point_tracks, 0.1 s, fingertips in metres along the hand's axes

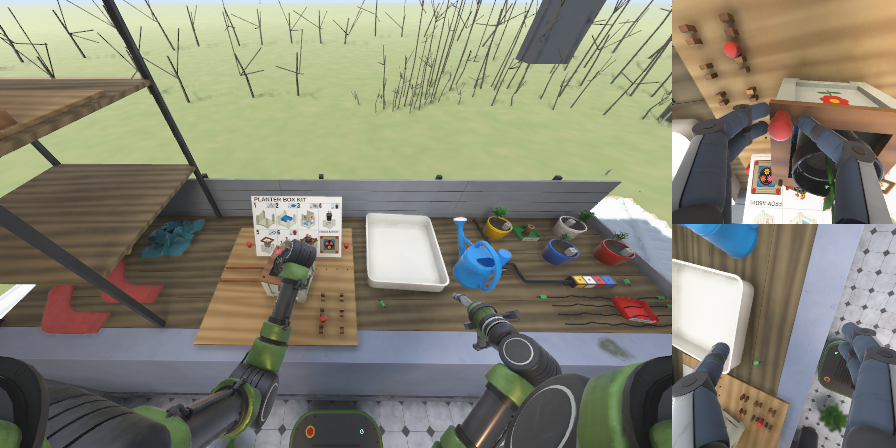R 389 284 663, 18 37 91, 29 86 -41, 124, tips 0 -71 145, 12 70 147, -12 70 147. L -146 222 848, 11 64 76, -96 -14 26, 31, tips 0 24 145, 12 -23 146, -12 -24 146. Base. Head 0 46. Camera 928, 0 -70 -72
0: (483.8, 319.9, 0.554)
1: (454.1, 294.8, 0.693)
2: (480.2, 345.4, 0.633)
3 thumb: (0.000, -0.071, 0.145)
4 index: (0.012, 0.070, 0.147)
5 middle: (-0.012, 0.070, 0.147)
10: (287.7, 266.0, 0.757)
11: (290.3, 280.3, 0.855)
12: (302.5, 283.0, 0.842)
13 thumb: (0.000, 0.024, 0.145)
14 index: (0.012, -0.023, 0.146)
15 middle: (-0.012, -0.024, 0.146)
base: (0.000, 0.000, 0.000)
head: (-0.001, 0.798)

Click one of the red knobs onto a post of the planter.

0: (483.7, 319.7, 0.554)
1: (454.1, 294.7, 0.693)
2: (480.1, 345.3, 0.634)
10: (289.4, 263.9, 0.757)
11: (290.0, 279.2, 0.852)
12: (302.8, 282.3, 0.840)
13 thumb: (0.000, 0.025, 0.145)
14 index: (0.012, -0.024, 0.146)
